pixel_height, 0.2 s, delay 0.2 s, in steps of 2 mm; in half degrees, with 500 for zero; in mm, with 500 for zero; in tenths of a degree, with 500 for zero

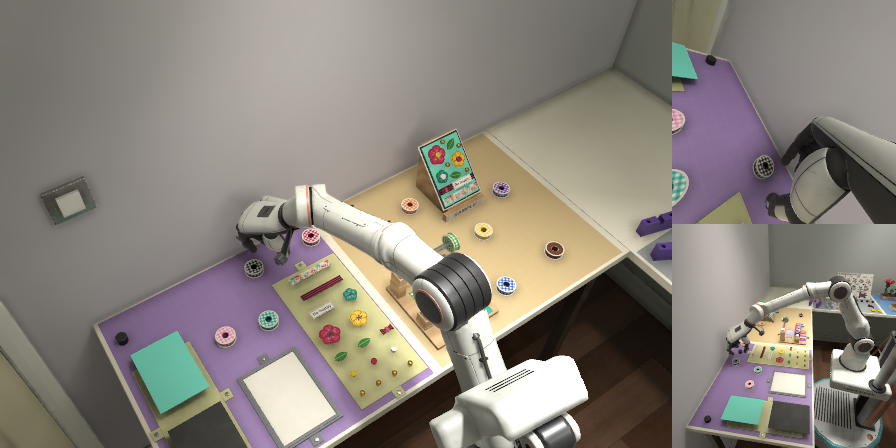R -175 1278 978, 3 99 12, -89 -3 46, 33, tips 21 29 177, 21 104 178, 9 62 105, -14 57 94, -30 56 85. Base. Camera 2147, 0 77 64, 100 0 0

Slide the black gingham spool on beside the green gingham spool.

R250256430514495489499t499501500i500499500m500500500r500500500l500500500 B500500500
